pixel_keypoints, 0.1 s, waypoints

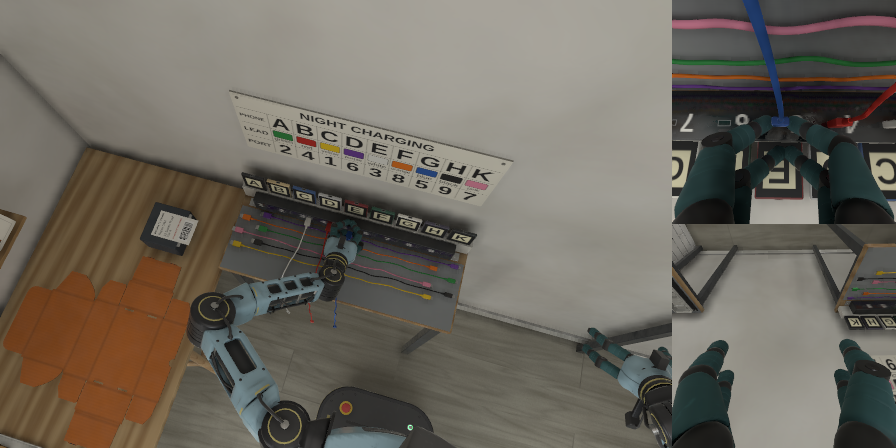R 557 244 970, 16 -24 96, -96 -26 9, 112, tips 19 -66 131, 19 66 131, -19 66 131, -19 -66 131. L 36 13 1392, 24 -59 77, -96 -27 10, 12, tips 19 10 130, 19 -18 131, -19 -5 130, -19 7 130. Base. Camera 2227, 0 -33 -94

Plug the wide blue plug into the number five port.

R813739500t500500500i500500500m500500500r500500500 L500546501509503500515507501t500477485i500536480m500532476r500467476 B500500500
